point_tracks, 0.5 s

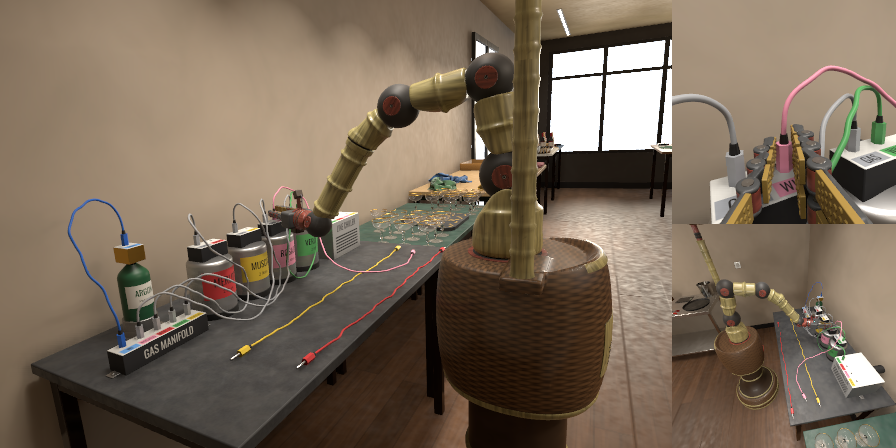R -212 -39 1542, -57 -14 81, 82 -18 55, 16. Base. Camera 1265, -6 -98 -21
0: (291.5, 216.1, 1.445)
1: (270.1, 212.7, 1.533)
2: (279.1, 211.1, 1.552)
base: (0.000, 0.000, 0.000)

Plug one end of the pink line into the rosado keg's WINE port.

0: (291.4, 215.9, 1.447)
1: (268.2, 213.0, 1.530)
2: (281.0, 210.8, 1.558)
